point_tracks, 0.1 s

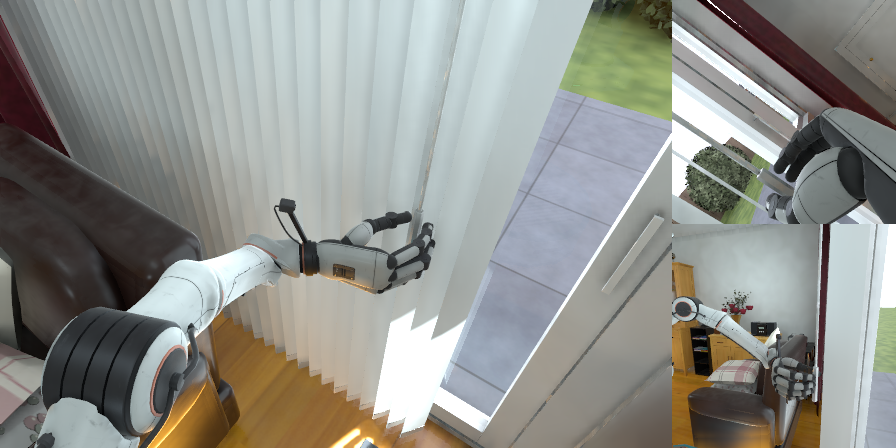R 147 4 860, 75 -46 48, 66 53 -53, 28, tips 21 42 176, 30 92 178, 6 91 177, -17 91 173, -39 94 155. Camera 1652, 2 -71 -71
0: (367.3, 256.5, 0.803)
1: (403.2, 218.3, 0.872)
2: (422.4, 231.9, 0.847)
3: (0.021, 0.042, 0.176)
4: (0.030, 0.092, 0.178)
5: (0.006, 0.091, 0.177)
6: (-0.017, 0.091, 0.173)
7: (-0.039, 0.094, 0.155)

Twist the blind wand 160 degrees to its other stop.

0: (375.2, 262.4, 0.793)
1: (402.6, 219.8, 0.870)
2: (424.0, 231.8, 0.848)
5: (0.006, 0.092, 0.177)
6: (-0.017, 0.092, 0.173)
